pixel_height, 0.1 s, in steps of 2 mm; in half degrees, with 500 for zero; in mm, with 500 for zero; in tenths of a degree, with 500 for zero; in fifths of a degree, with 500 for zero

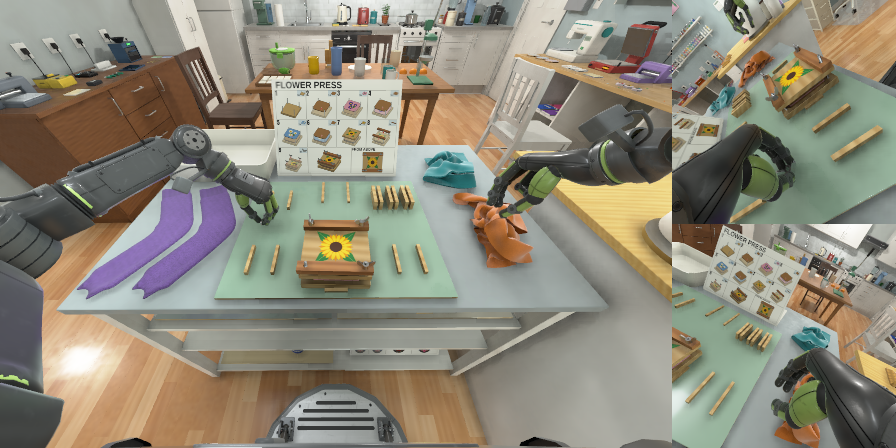R 310 278 316, -26 97 -1, -1 0 100, 16, tips 15 31 124, 24 62 126, 6 62 125, -10 40 66, -22 39 59. L -193 411 417, 0 100 0, -100 0 0, 6, tips 15 -36 124, 24 -58 125, 7 -57 125, -10 -40 62, -21 -39 56. Base. Head 0 46. Camera 1259, 0 72 70, 100 0 0

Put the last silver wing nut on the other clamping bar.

R501205491t501501500i500501499m500500500r500500500l500500500 L256203449500498500494t500496499i499504499m500503499r500499498l500499499 B500500500 E500500
